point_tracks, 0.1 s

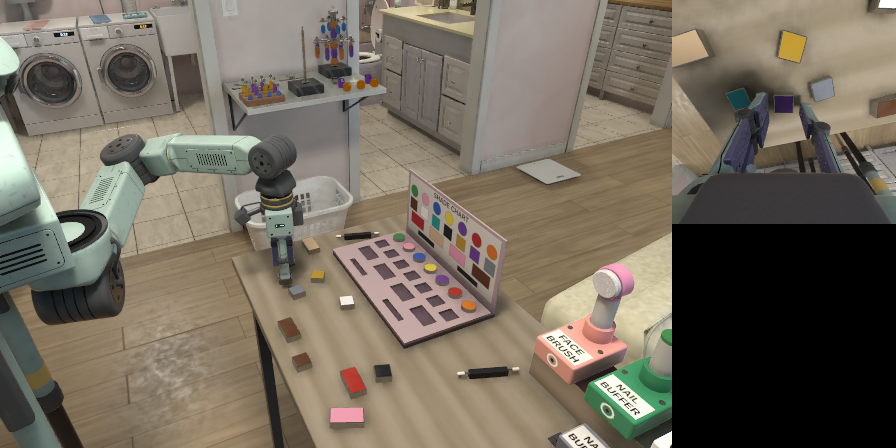R -110 85 1038, 3 85 52, 15 51 -85, 40. Base. Camera 1492, -3 -85 -52
0: (277.8, 214.1, 0.976)
1: (282.1, 255.3, 1.064)
2: (283.7, 271.7, 1.013)
base: (0.000, 0.000, 0.000)

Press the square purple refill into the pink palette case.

0: (278.0, 214.2, 0.976)
1: (282.2, 255.4, 1.063)
2: (283.8, 271.9, 1.013)
